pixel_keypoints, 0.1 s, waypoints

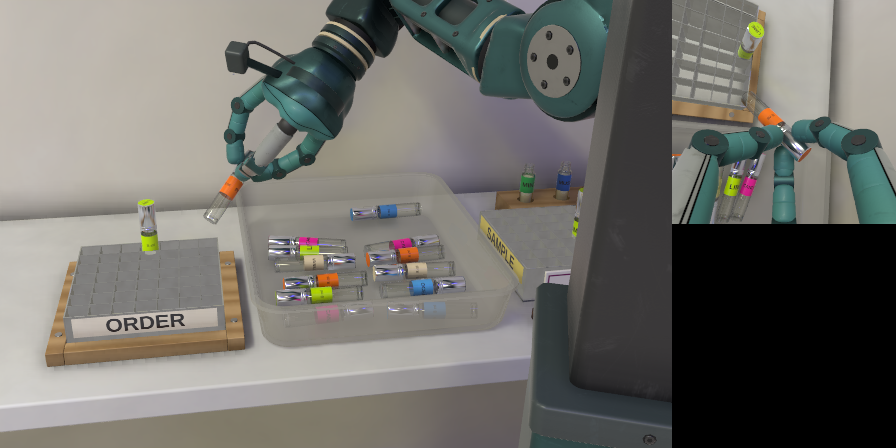R -95 -62 861, -60 59 53, 18 -55 82, 12, tips 0 -10 149, 14 8 151, -14 8 152. Base. Camera 427, 1 -90 -43

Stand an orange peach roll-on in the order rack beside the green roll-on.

R468300489399421496402403484t500500500i487496494m513495493
